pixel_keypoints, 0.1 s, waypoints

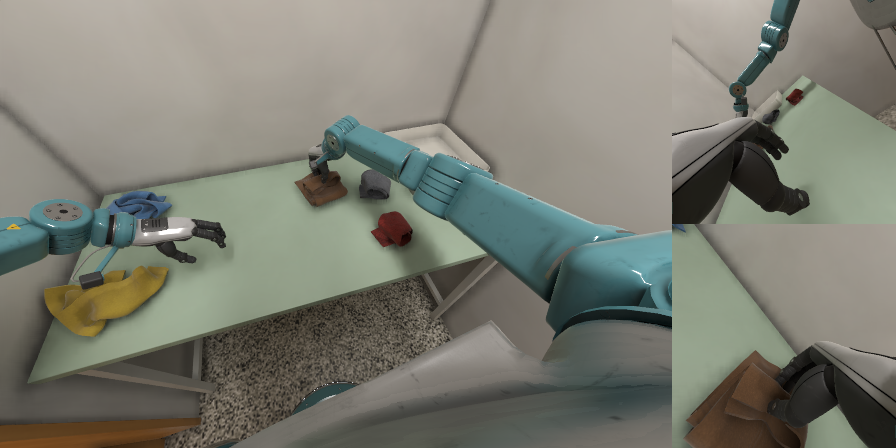R -49 -150 764, 0 62 79, -51 -67 53, 22, tips 14 29 124, 21 65 127, 4 66 126. L -296 60 547, 22 50 84, -86 50 -7, 58, tips 15 -10 125, 21 -84 126, 4 -83 125. Base. Head -22 52. Camera 1357, 0 -61 -79

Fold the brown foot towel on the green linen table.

R481377499490439483478416512t501480500i500520498m500519499 L326499501352552500386524501t500500500i500500500m500500500 E501500
